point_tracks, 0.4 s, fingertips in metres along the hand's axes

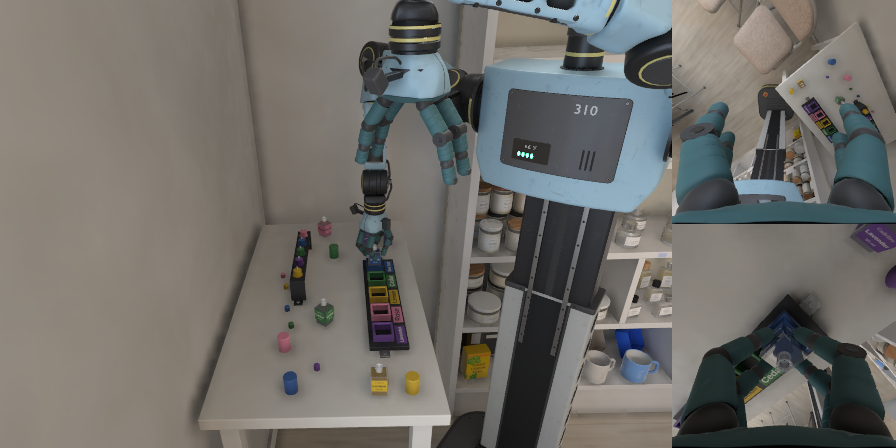R 112 81 1307, 4 88 47, 71 -35 60, 20, tips 19 -18 129, 19 18 130, -19 19 130, -19 -19 130. L 97 -84 587, 4 89 46, -77 -27 59, 112, tips 19 66 131, 19 -66 131, -19 -66 131, -19 66 131. Base. Camera 741, -4 -89 -46
0: (373.6, 214.2, 1.250)
1: (368.8, 253.6, 1.295)
2: (377.9, 248.3, 1.319)
3 thumb: (0.019, -0.018, 0.129)
4 index: (0.019, 0.018, 0.130)
5 middle: (-0.019, 0.019, 0.130)
6 ring: (-0.019, -0.019, 0.130)
10: (412.8, 62.3, 0.531)
11: (368.7, 150.2, 0.625)
12: (456.0, 168.7, 0.548)
13 thumb: (0.019, 0.066, 0.131)
14 index: (0.019, -0.066, 0.131)
15 middle: (-0.019, -0.066, 0.131)
16 ring: (-0.019, 0.066, 0.131)
base: (0.000, 0.000, 0.000)

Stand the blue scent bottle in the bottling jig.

0: (373.8, 211.5, 1.246)
1: (369.1, 251.1, 1.291)
2: (378.0, 245.9, 1.315)
3 thumb: (0.020, -0.017, 0.129)
5 middle: (-0.019, 0.018, 0.130)
6 ring: (-0.019, -0.018, 0.130)
10: (413.1, 62.1, 0.531)
11: (368.9, 150.1, 0.625)
12: (456.2, 168.7, 0.548)
